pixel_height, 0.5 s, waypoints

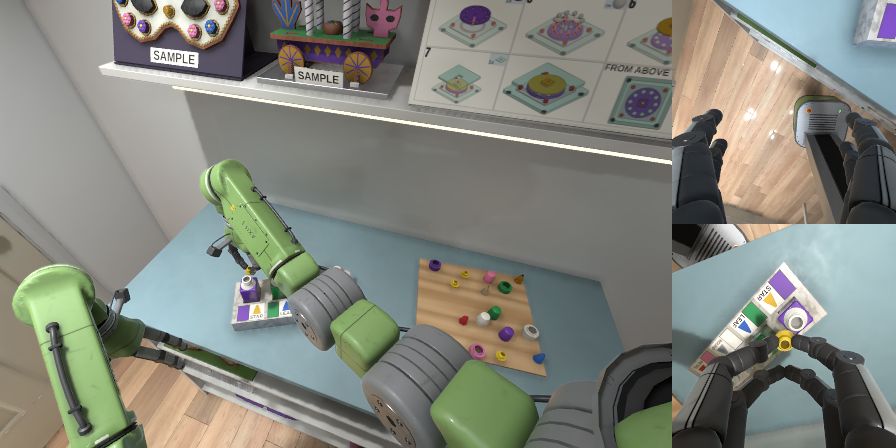R -206 595 452, 1 100 0, -82 1 57, 11, tips 18 -12 146, 18 15 146, -18 6 144, -18 -6 144. L -390 611 217, 0 100 0, 99 0 17, 126, tips 18 74 147, 18 -74 147, -18 -74 147, -18 74 147. Base. Head -10 45. Camera 776, 0 71 71, 100 0 0

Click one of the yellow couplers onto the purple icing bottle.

R247266160501499502489t500509497i500487495m500494497r500506497 L141361166 B500500500
